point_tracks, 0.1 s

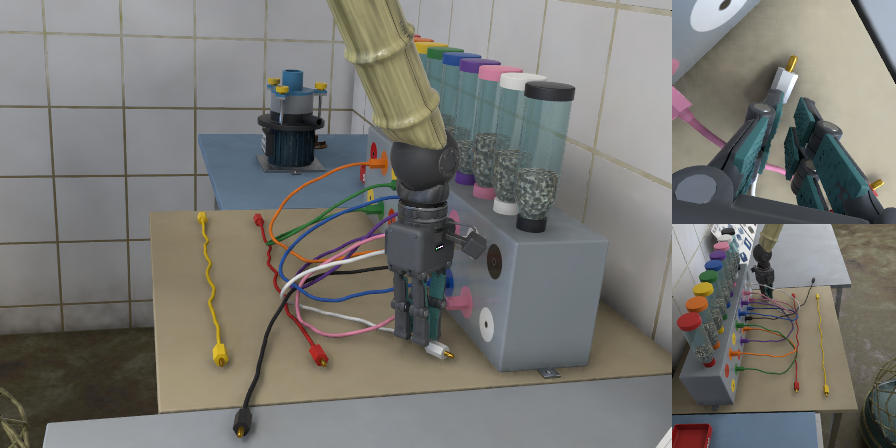R 110 136 1076, -1 96 29, -66 21 -72, 14. Base. Camera 503, 5 -95 -32
0: (420.4, 239.7, 1.041)
1: (424.2, 320.9, 1.088)
2: (409.2, 328.6, 1.064)
base: (0.000, 0.000, 0.000)

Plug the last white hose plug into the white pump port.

0: (420.7, 235.0, 1.037)
1: (420.5, 318.1, 1.079)
2: (413.5, 323.2, 1.063)
